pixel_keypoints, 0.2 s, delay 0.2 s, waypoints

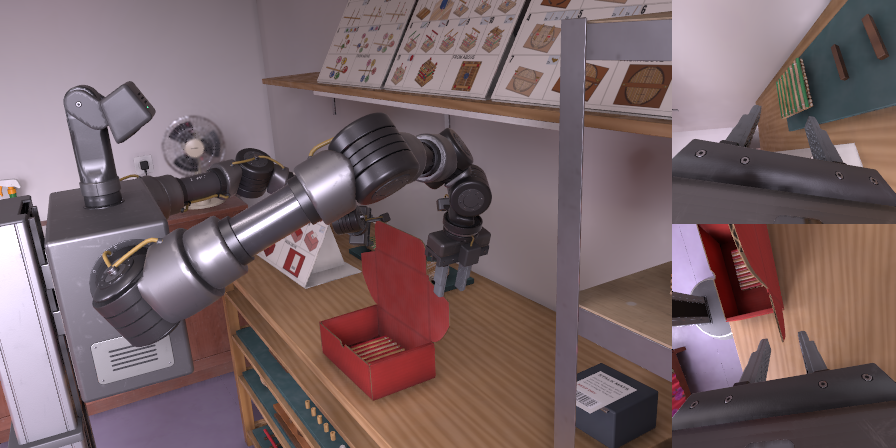R 217 119 1202, -6 85 52, 89 -19 42, 40. L 103 21 1894, 34 16 93, -8 99 -14, 62. Base. Camera 720, -9 -95 -30

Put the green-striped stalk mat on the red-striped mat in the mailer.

R622512500 L525522522536544524537500519 B500500500
